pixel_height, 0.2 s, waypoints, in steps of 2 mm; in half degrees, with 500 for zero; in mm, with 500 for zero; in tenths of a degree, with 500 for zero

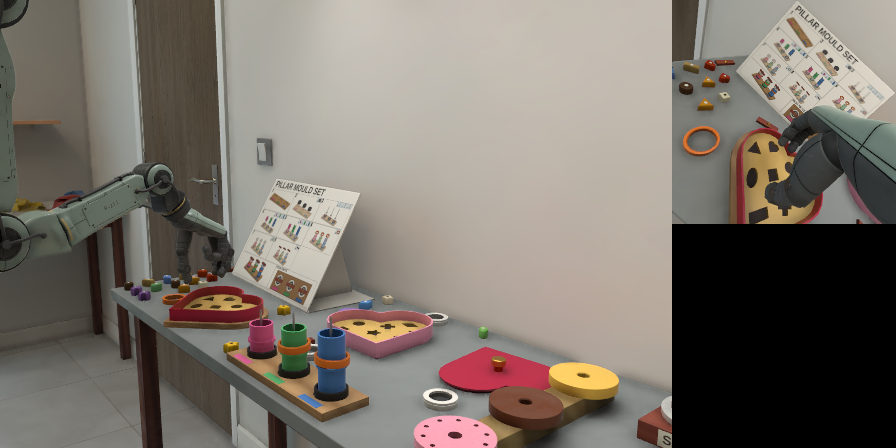R -313 362 1411, 1 100 0, 71 -1 71, 64, tips 19 15 149, 31 97 150, 8 98 150, -13 48 80. Base. Camera 1262, 0 17 98, 100 1 0

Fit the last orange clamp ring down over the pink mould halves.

R192271445501497501501t500500500i500500500m500500500r500500500 B500500500
